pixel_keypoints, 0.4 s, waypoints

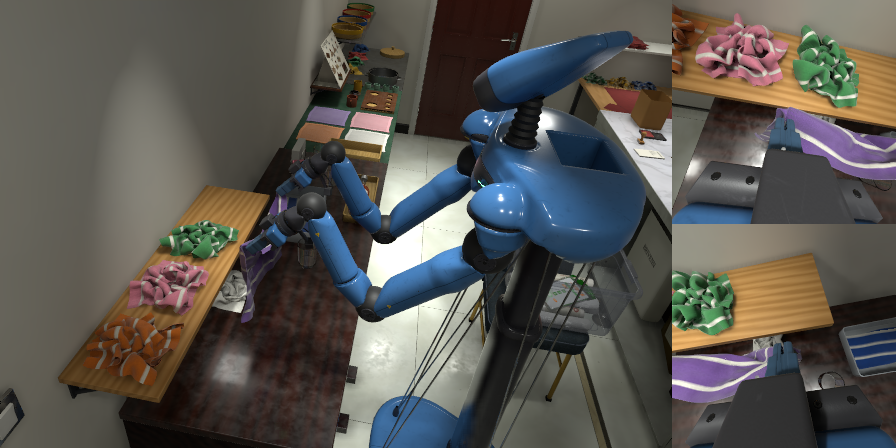R -174 -107 1635, -74 47 48, 17 -56 81, 2. L -226 64 1386, -74 47 48, 17 -56 81, 2. Base. Camera 1247, 7 -82 -57

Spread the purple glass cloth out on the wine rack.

R466422502440453506441451501 L439511498410538495408543500 B500500500
